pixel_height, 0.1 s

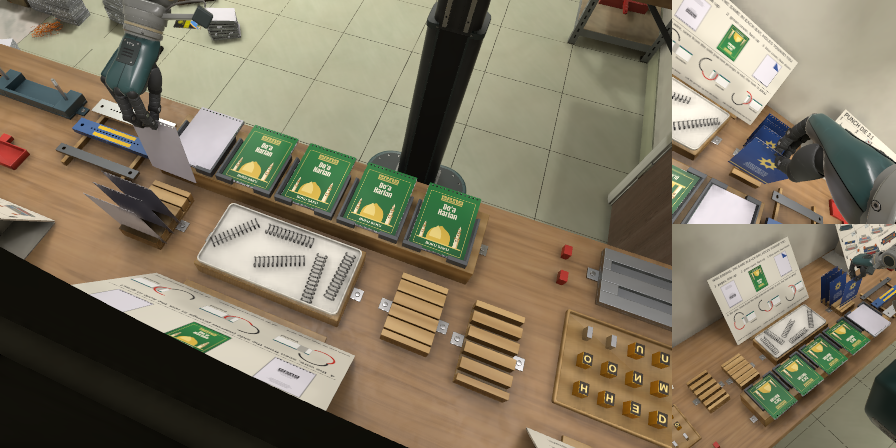R -323 590 545, -6 99 -14, -38 -15 -91, 0, tips 15 41 124, 24 52 125, 6 52 125, -10 42 57, -21 41 52. Base. Camera 817, 1 87 49, 100 -1 0

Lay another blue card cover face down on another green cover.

R172108223482500507500t501511496i499496499m500495497r499501499l500500500 B500500500
